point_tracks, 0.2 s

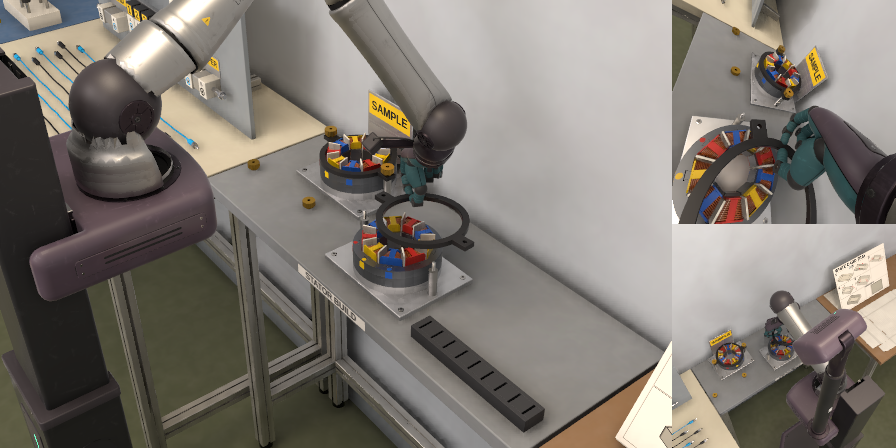R 135 -42 1491, 3 82 57, -12 -57 82, 1, tips 18 33 107, 21 54 108, 6 45 62, -10 42 56, -22 42 51. Base. Camera 1806, -2 -81 -58
0: (414.4, 138.7, 1.422)
1: (413.8, 202.2, 1.483)
2: (411.5, 195.6, 1.500)
3: (0.018, 0.033, 0.107)
4: (0.021, 0.054, 0.108)
5: (0.006, 0.045, 0.062)
6: (-0.010, 0.042, 0.056)
7: (-0.022, 0.042, 0.051)
base: (0.000, 0.000, 0.000)

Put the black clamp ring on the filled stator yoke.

0: (393.9, 139.1, 1.448)
1: (393.9, 201.4, 1.508)
2: (392.2, 195.2, 1.525)
3: (0.018, 0.040, 0.102)
4: (0.021, 0.043, 0.102)
5: (0.007, 0.045, 0.063)
